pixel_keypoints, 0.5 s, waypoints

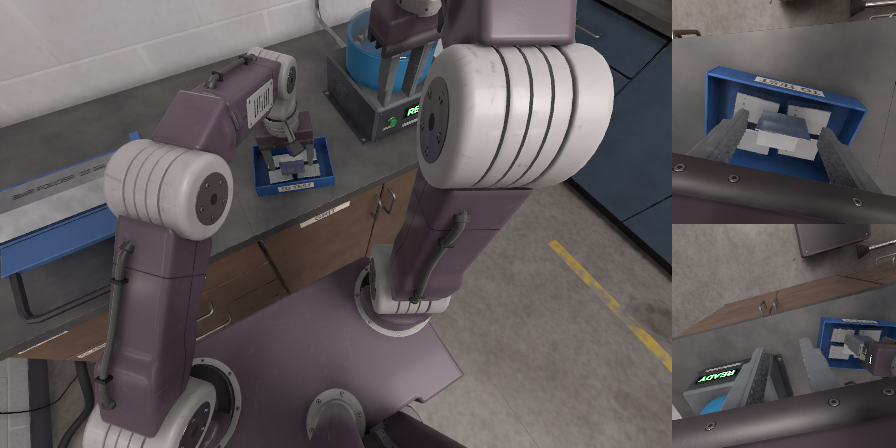R 102 -223 483, 0 37 93, -89 42 -17, 38. L -109 -150 690, -3 31 95, -98 16 -9, 80. Camera 624, 0 -46 -89

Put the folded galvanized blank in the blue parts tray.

R577193500 L440309331426376360473368362
